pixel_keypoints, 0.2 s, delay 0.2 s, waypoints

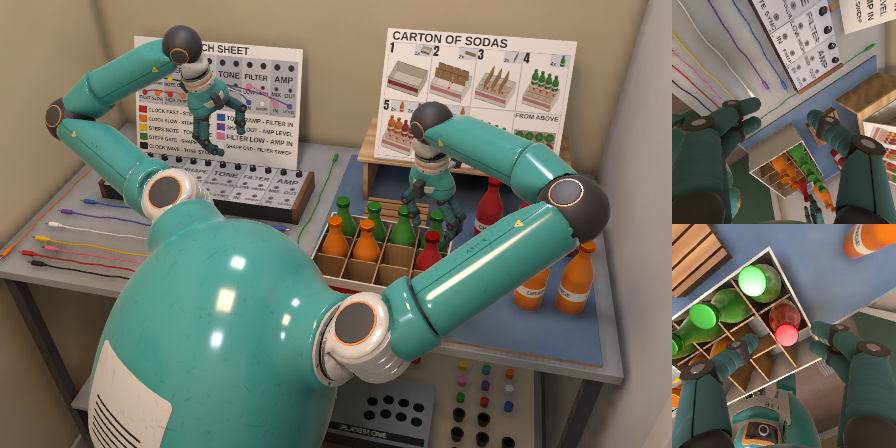R 184 6 1185, 10 74 66, 72 40 -56, 55, tips 0 -36 145, 12 36 146, -12 36 146. L -229 -181 1306, 23 62 75, 69 -65 33, 49, tips 0 34 145, 12 -32 147, -12 -33 146. Base. Camera 955, -2 -78 -63

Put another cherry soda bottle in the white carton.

R616388523598452521632476519t500499500i500501500m500501500 L370305499403358499381384500t500499500i500500500m500500500 B500500500
